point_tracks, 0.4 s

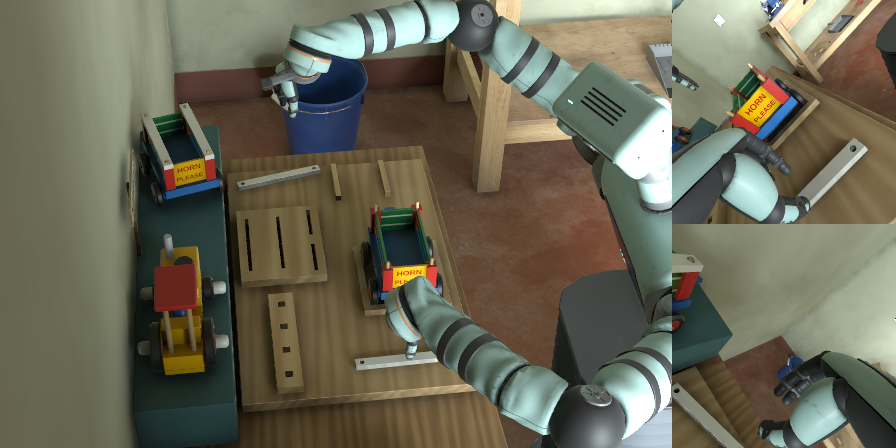R -83 -208 1980, 0 75 66, -32 -62 71, 27, tips 13 20 104, 18 59 105, 3 59 105. L 109 182 1720, 0 75 67, 14 66 -74, 17, tips 13 -19 104, 13 -60 105, 5 -37 62. Base. Camera 1339, 0 -75 -66
0: (285.7, 47.5, 1.901)
1: (291.9, 112.9, 1.963)
2: (284.1, 98.2, 1.997)
3: (0.013, 0.020, 0.104)
4: (0.018, 0.059, 0.105)
5: (0.003, 0.059, 0.105)
10: (409.2, 286.2, 1.641)
11: (408.2, 350.5, 1.707)
12: (403.7, 332.9, 1.734)
13: (0.013, -0.019, 0.104)
14: (0.013, -0.060, 0.105)
15: (0.005, -0.037, 0.062)
base: (0.000, 0.000, 0.000)

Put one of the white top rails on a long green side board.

0: (285.6, 47.5, 1.901)
1: (291.9, 112.9, 1.963)
2: (284.1, 98.1, 1.997)
3: (0.013, 0.019, 0.104)
5: (0.003, 0.060, 0.105)
10: (408.7, 293.0, 1.649)
11: (407.7, 356.7, 1.716)
12: (403.4, 339.0, 1.743)
